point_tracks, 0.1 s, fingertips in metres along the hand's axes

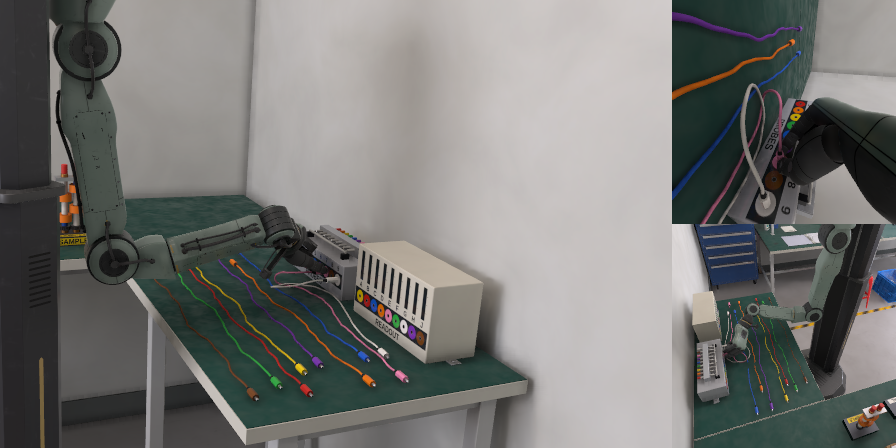R -44 110 1961, 67 53 52, -46 -26 85, 0, tips 13 45 147, 22 67 150, 8 54 76, -14 52 67. Base. Camera 663, 8 -96 -26
0: (281.9, 242.6, 1.899)
1: (318.7, 270.0, 1.953)
2: (315.0, 267.4, 1.970)
3 thumb: (0.013, 0.045, 0.147)
4 index: (0.022, 0.067, 0.150)
5 middle: (0.008, 0.054, 0.076)
6 ring: (-0.014, 0.052, 0.067)
base: (0.000, 0.000, 0.000)

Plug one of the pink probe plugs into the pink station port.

0: (282.6, 242.9, 1.900)
1: (319.7, 269.9, 1.954)
2: (316.0, 267.4, 1.971)
3 thumb: (0.023, 0.075, 0.135)
4 index: (0.028, 0.037, 0.135)
5 middle: (0.008, 0.054, 0.075)
6 ring: (-0.014, 0.051, 0.067)
